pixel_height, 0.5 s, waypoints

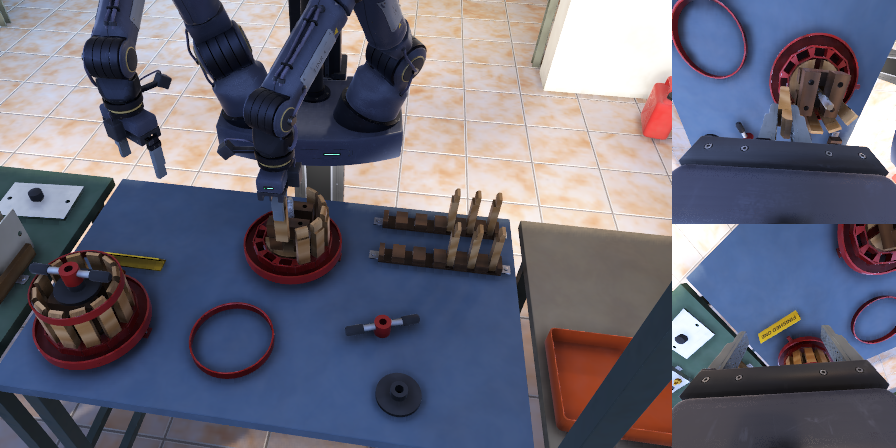R -386 684 870, 0 100 1, 80 0 -60, 100. L -105 730 774, 1 100 0, 15 0 99, 15. Base. Camera 931, 0 70 71, 100 0 0

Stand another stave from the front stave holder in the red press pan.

R141160247 L282231143500501500485 B500500500
